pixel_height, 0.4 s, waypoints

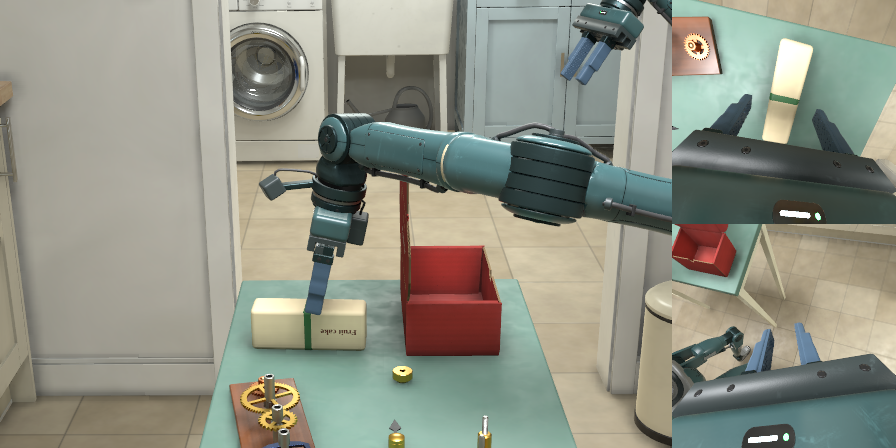R 398 392 1761, -56 78 -27, -44 0 90, 31. L -32 562 1270, -20 98 2, 7 0 100, 86. Base. Camera 642, -1 35 94, 100 1 0

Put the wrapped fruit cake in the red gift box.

R575073250499500501500 L313295070500499500497 B500500500
